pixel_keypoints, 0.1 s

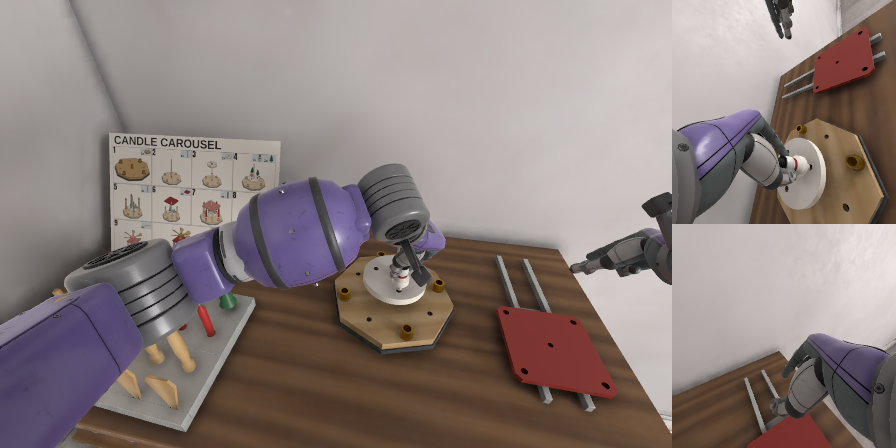R 413 61 494, -31 36 88, 84 -32 43, 22, tips 15 21 125, 15 73 126, 6 43 74, -10 40 66. L 121 77 534, -20 60 77, -86 27 -43, 9, tips 16 -29 124, 16 -61 126, 7 -45 63, -10 -43 56. Base. Head 9 36. Camera 1315, 0 -81 -59

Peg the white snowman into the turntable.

R845519501t500500500i500500500m500500500r500500500 L597507505563569508571564501t501490498i501509498r500500500 B500500500
